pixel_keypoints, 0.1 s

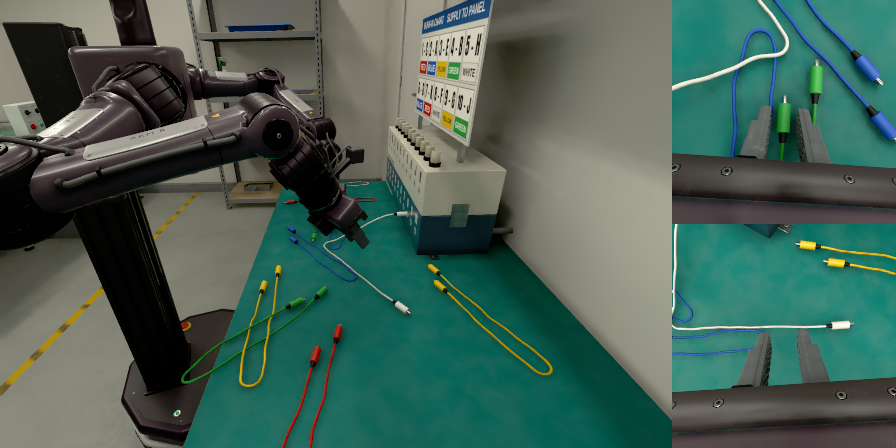R 40 27 621, 47 56 68, 61 35 -71, 24. L -28 5 929, -2 99 -13, -100 -1 7, 24. Base. Camera 449, -2 -89 -46

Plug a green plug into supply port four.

R489463500 L491441501482502501497502502 B500500500
